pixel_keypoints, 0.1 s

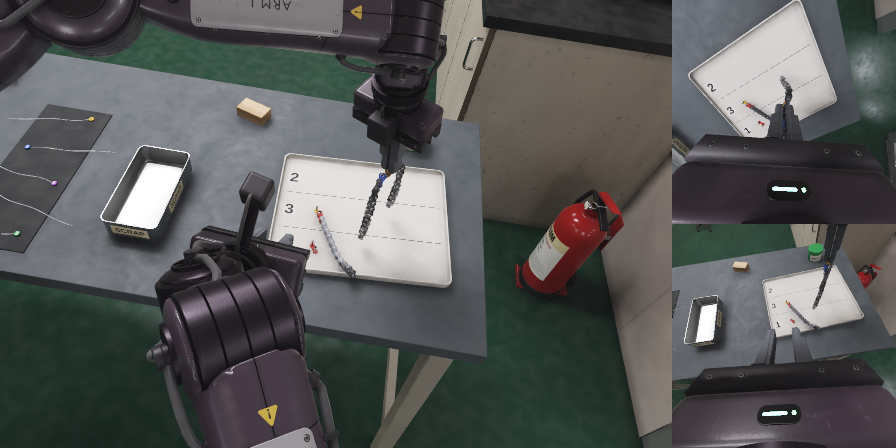R -75 20 598, 13 -21 97, 97 23 -8, 22. L 81 -91 735, 2 56 83, 78 51 -36, 2. Camera 688, 8 -60 -80

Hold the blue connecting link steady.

R404568501420518501453530501 L553321553556412548547404546
